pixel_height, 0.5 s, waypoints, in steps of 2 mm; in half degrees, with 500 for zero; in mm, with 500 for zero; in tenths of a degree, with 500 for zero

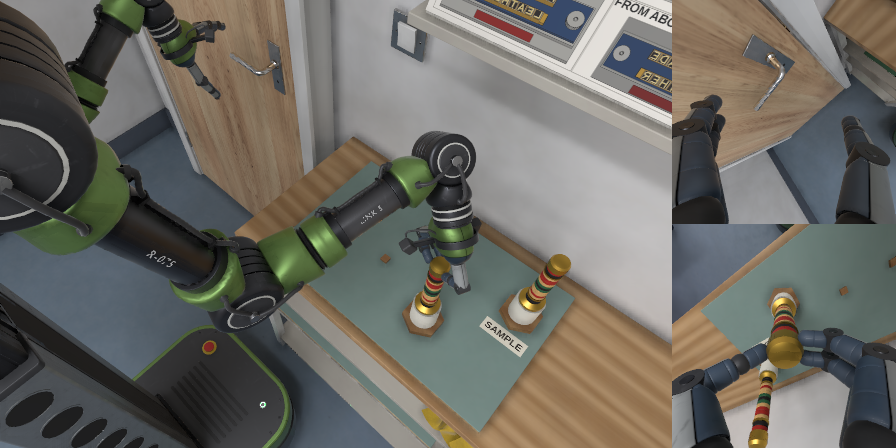R 171 738 393, 0 100 0, -34 0 94, 27, tips 0 -23 128, 12 22 130, -12 22 130. L -281 658 883, 37 76 54, -3 59 -81, 126, tips 0 75 145, 12 -74 147, -12 -74 147. Base. Camera 1775, -2 83 56, 100 2 0

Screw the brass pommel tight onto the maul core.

R438269519500403500504t500498499i500502499m500502499 L214059559 B500500500
